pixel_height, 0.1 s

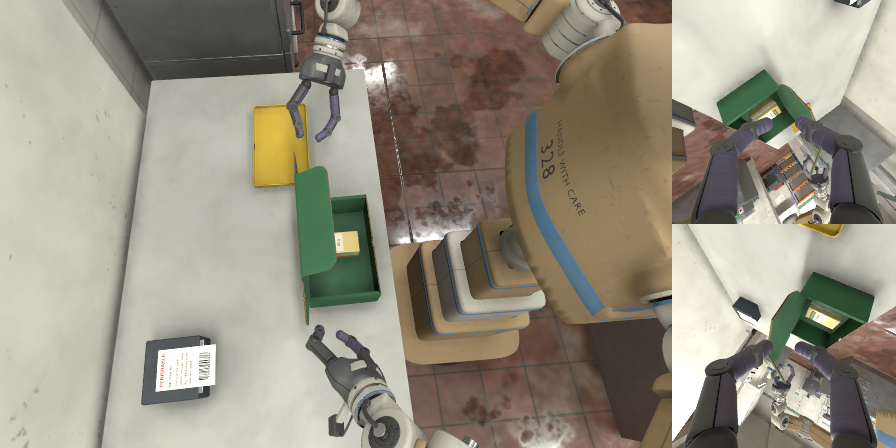R -48 633 459, -24 63 -74, 89 45 10, 25, tips 0 -21 146, 0 20 146. L -4 662 64, -33 72 60, -85 -51 14, 25, tips 0 21 146, 0 -21 146. Base. Camera 867, 1 93 38, 100 -1 0

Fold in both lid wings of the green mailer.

R298136219501501485500t500501500i500500500 L316335209515487481500t500500500i500500500 B500500500
